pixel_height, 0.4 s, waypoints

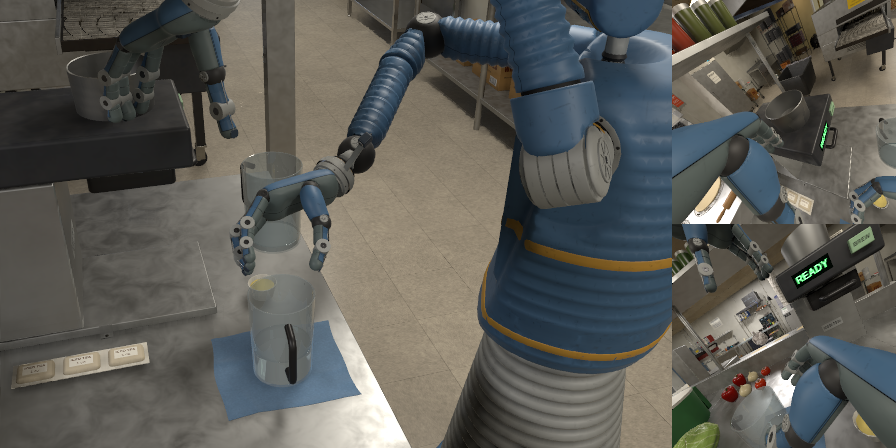R -82 744 1104, -1 45 -89, -99 -9 -4, 99, tips 27 13 198, 37 139 200, 7 139 200, -22 141 194. L -242 445 1067, 0 100 0, 89 0 -46, 154, tips 26 17 196, 37 -167 198, 7 -168 200, -22 -169 194. Camera 923, 1 52 85, 100 -2 0

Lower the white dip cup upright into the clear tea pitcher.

R277254165526476516490t500508500i500493500m500494500r500492500 L179113477500500500500
